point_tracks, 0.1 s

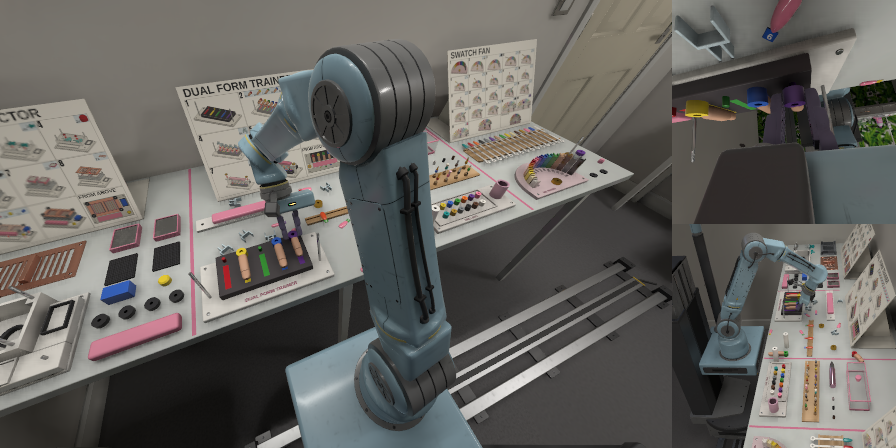R -113 22 579, 19 92 34, 93 -27 24, 21. Base. Camera 502, 0 -66 -75
0: (272.7, 182.0, 0.538)
1: (277.9, 234.8, 0.574)
2: (295.0, 229.8, 0.584)
base: (0.000, 0.000, 0.000)

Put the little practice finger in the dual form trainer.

0: (273.1, 183.8, 0.542)
1: (280.3, 235.5, 0.579)
2: (293.3, 231.7, 0.586)
